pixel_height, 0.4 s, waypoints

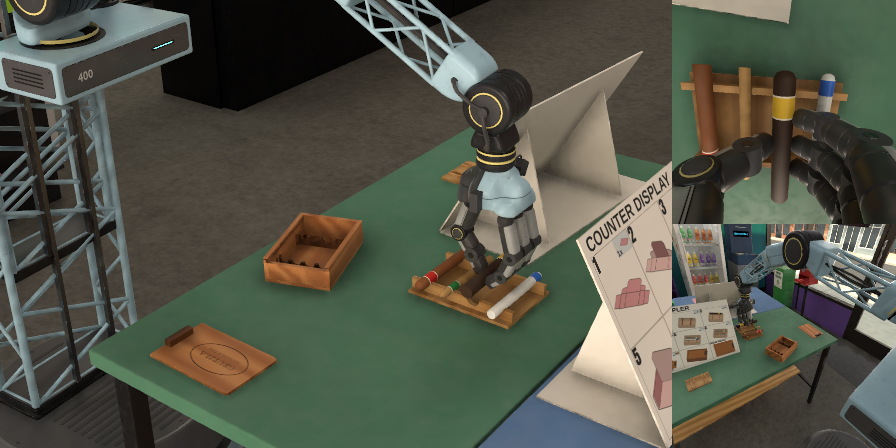R 222 830 1433, 1 100 -1, 79 -1 -61, 15, tips 0 -22 176, 30 16 178, 0 17 178, -30 17 178. Base. Camera 893, -2 46 89, 100 4 0

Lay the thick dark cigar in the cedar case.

R465249090502450506486t500517493i500491497m500491496r500492497 B500500500
